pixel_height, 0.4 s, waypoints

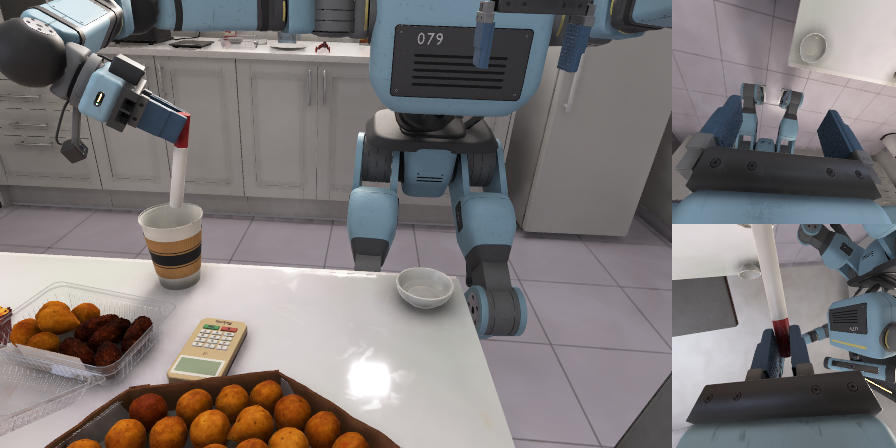R -213 166 608, 83 52 22, -26 0 97, 17. L 232 67 590, 0 100 0, -100 0 5, 94. Camera 411, 1 45 89, 100 -3 0

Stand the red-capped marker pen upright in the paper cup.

R176163190500500500483 L524057345
